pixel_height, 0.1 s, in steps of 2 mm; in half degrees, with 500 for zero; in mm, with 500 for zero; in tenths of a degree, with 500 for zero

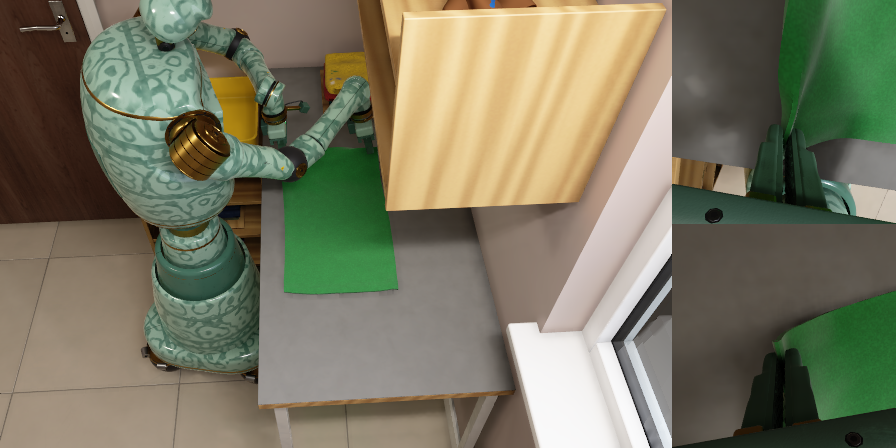R 97 1322 1337, 21 98 -6, 5 -7 -100, 4. L -154 1321 1325, 12 99 -5, 6 -6 -100, 4. Base. Camera 2193, 0 78 62, 100 0 0

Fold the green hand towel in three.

R371147450499500501496 L283150450500500501496 B500500500
